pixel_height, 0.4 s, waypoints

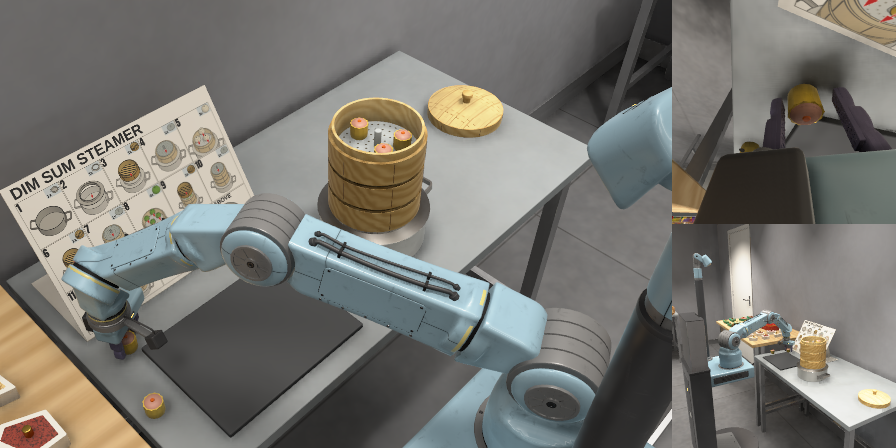R -362 1063 763, 0 100 0, 25 0 97, 48. Base. Camera 1085, 0 70 71, 100 -1 0

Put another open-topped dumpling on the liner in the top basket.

R121349016500500500490
